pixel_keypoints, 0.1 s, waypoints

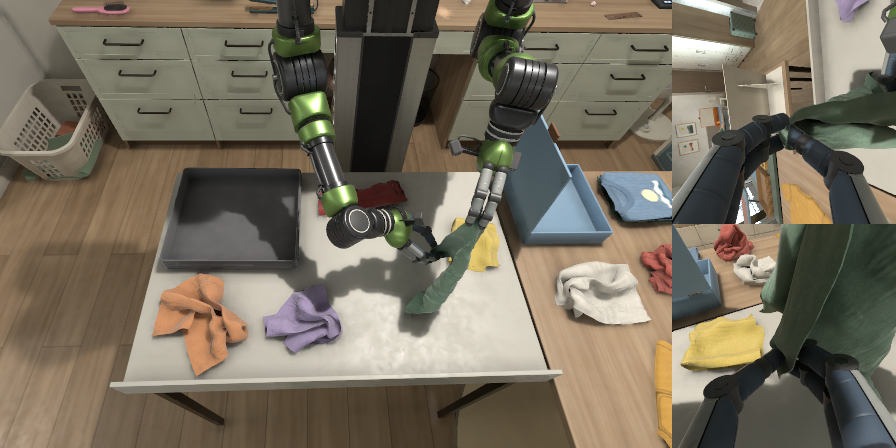R 228 66 882, 80 52 29, -31 78 -54, 0, tips 0 -7 146, 12 4 147, -12 6 149. L 254 -10 688, -28 96 -1, 14 5 99, 0, tips 0 6 146, 12 -3 148, -12 -4 147. Base. Camera 868, 3 -55 -83

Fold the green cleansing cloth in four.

R558502500t500518490i500487494m500483492 L656395500638491500640490500t500483491i500514493m500513494 B500500500
